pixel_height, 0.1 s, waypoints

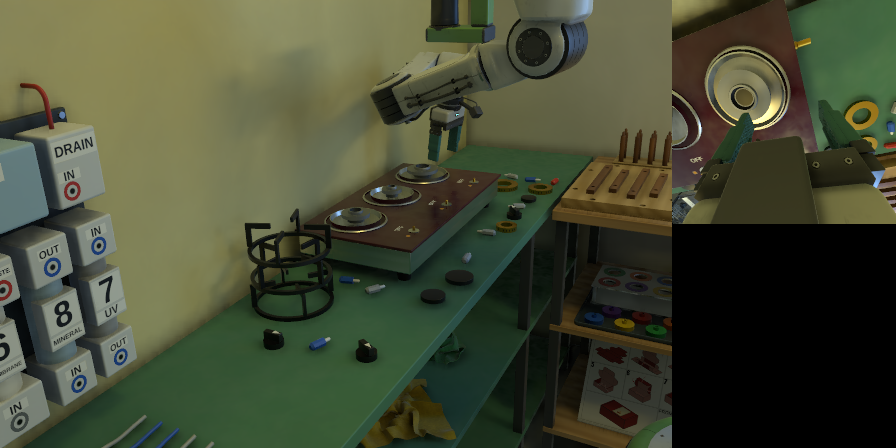R 260 514 1801, -11 99 8, 61 0 79, 94. Base. Camera 658, -2 37 93, 100 6 0

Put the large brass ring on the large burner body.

R477151122500531500500 B500499500
